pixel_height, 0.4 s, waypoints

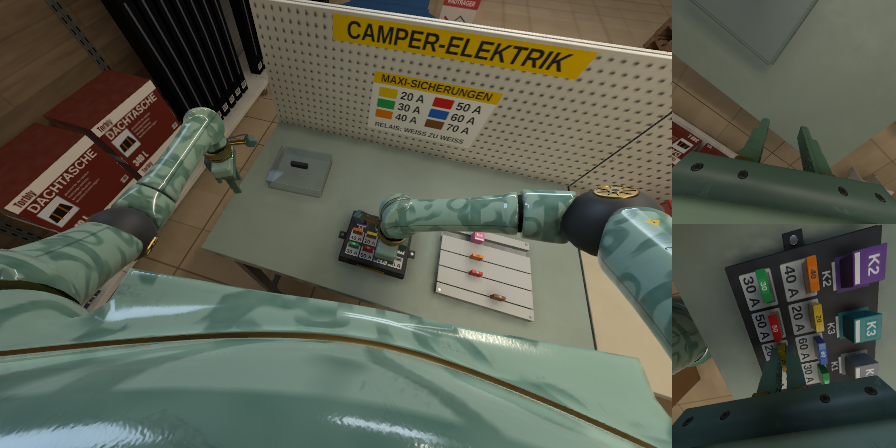R 129 638 250, -1 100 0, 30 0 95, 8. L -300 589 457, 0 100 0, 21 0 -98, 40. Base. Camera 685, 0 88 47, 100 0 0

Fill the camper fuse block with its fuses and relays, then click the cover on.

R381252048499500500515 L236182096 B500500500
